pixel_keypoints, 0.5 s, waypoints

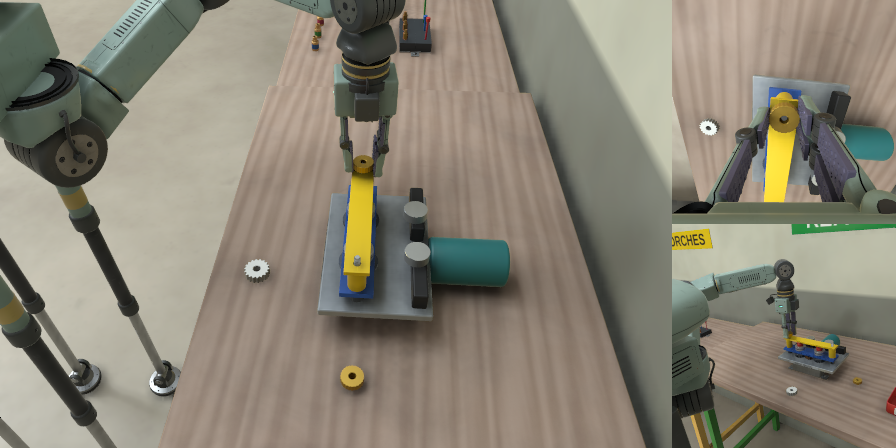R 41 -98 829, 1 70 71, 100 -3 1, 30. Base. Camera 670, -1 -71 -71

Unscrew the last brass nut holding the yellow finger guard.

R528299500505401503547404497 B500500500
